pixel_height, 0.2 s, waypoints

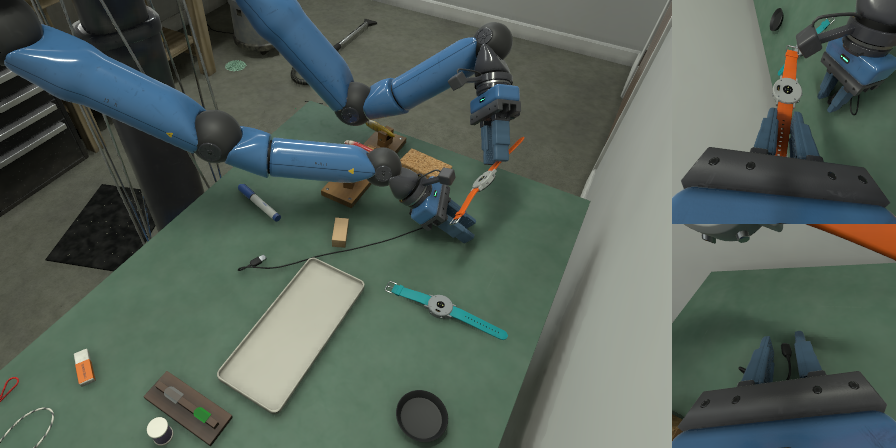R 267 747 665, 80 56 -22, -27 0 -96, 32. L 299 590 706, 0 59 -81, -26 78 57, 21. Base. Camera 765, 0 74 67, 100 0 0

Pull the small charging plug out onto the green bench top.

R466227020500500500501 L495155178500500500495
